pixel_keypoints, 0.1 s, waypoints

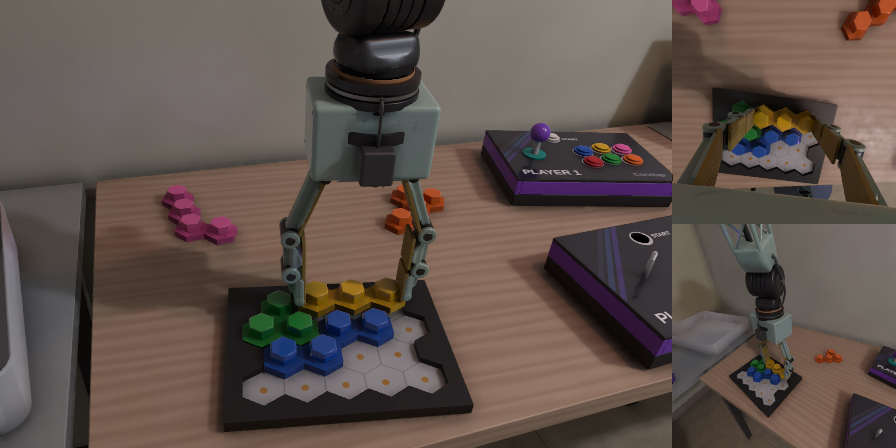R 20 70 672, -6 82 57, 99 -3 14, 113. Base. Camera 491, 6 -82 -57

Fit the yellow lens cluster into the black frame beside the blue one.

R525459501463590501567584500 B500499500
